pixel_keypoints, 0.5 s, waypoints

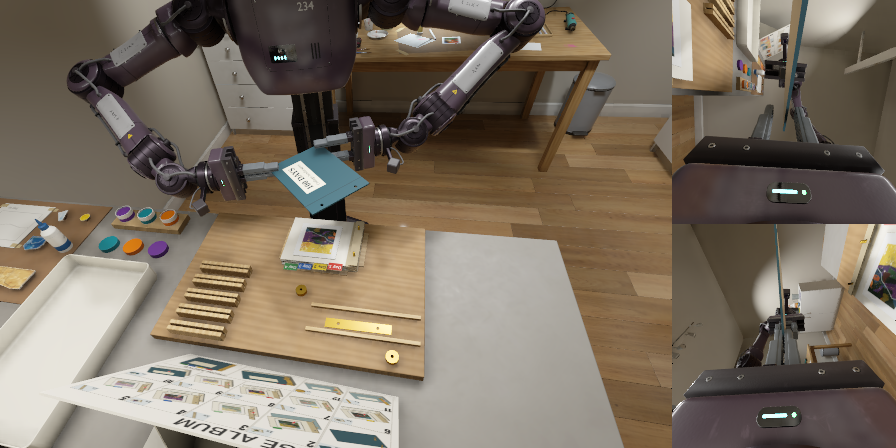R -134 -117 722, 99 -12 0, 8 67 73, 2. L -35 -163 755, -98 18 -6, -8 -68 -73, 30. Base. Camera 663, -8 -67 -73

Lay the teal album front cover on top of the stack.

R382427500436413503438421496 L535377500483384515484396486
